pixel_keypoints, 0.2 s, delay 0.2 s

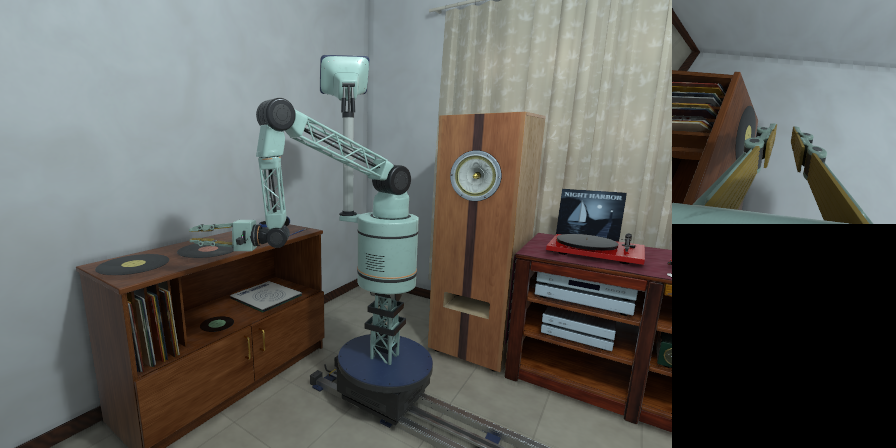R -574 45 1563, -100 0 4, 0 -99 -15, 31. Base. Camera 555, -1 -98 -22

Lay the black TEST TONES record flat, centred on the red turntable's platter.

R377518505350527511351509519 B500500500
